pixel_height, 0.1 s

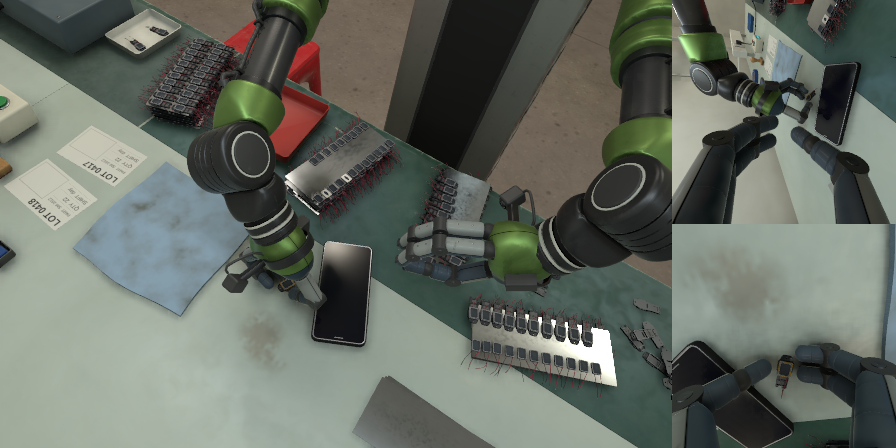R -22 621 286, 2 100 -3, -77 4 64, 23, tips 0 -20 129, 12 20 131, -12 19 130. L 132 473 264, -90 42 15, 41 91 -7, 15, tips 0 17 146, 12 -15 147, -12 -15 147. Camera 621, 7 84 54, 100 -9 0

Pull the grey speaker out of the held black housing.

R283288000500500500493t500505500i500495500m500495500 L412257148500500500499t500500500i500501500m500500500
